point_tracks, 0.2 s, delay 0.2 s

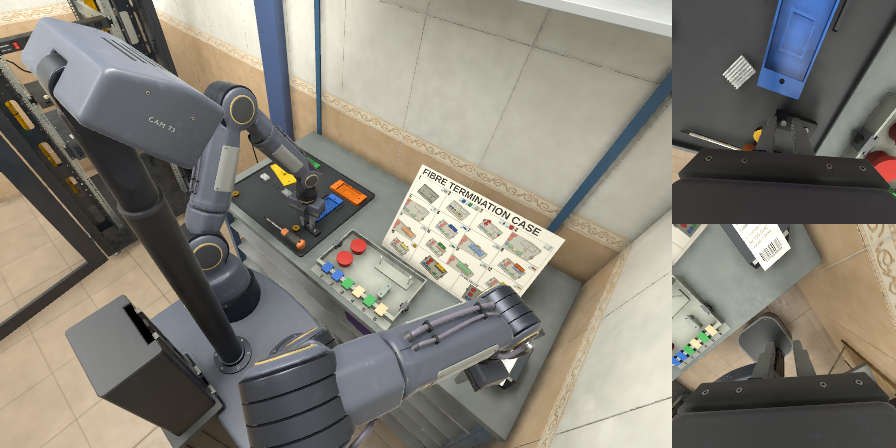R 229 275 630, -2 65 76, 28 73 -62, 26. L -96 -3 1149, -3 66 75, 89 37 -28, 21. Base. Camera 902, 2 -65 -76
0: (477.7, 343.9, 0.539)
1: (449.8, 355.8, 0.644)
2: (462.0, 380.0, 0.616)
10: (306.0, 197.4, 1.058)
11: (312.3, 224.4, 1.143)
12: (302.1, 220.0, 1.155)
base: (0.000, 0.000, 0.000)

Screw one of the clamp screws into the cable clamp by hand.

0: (477.6, 343.9, 0.539)
1: (449.8, 355.8, 0.644)
2: (461.9, 380.1, 0.616)
10: (306.0, 197.6, 1.059)
11: (309.7, 223.4, 1.147)
12: (304.7, 221.3, 1.152)
base: (0.000, 0.000, 0.001)
